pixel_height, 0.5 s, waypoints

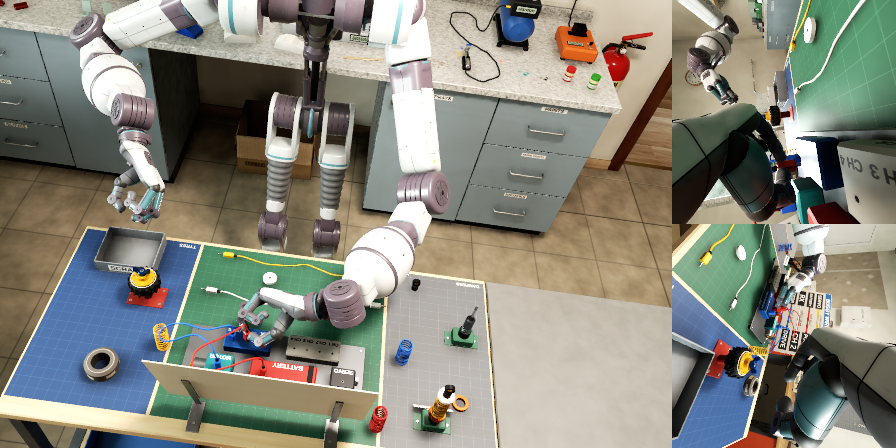R -392 1085 947, -45 58 -68, 84 0 -55, 12, tips 24 35 133, 26 81 135, 9 55 93. L -94 1212 724, -69 51 -51, 63 8 -77, 2, tips 25 -41 133, 27 -71 135, 9 -55 79. Base. Camera 1293, 7 74 66, 100 -10 0

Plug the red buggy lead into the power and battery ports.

R124216208500500500499t501500500i500500500m500500500 L243335071501500496498t501496499i501504498m500500500
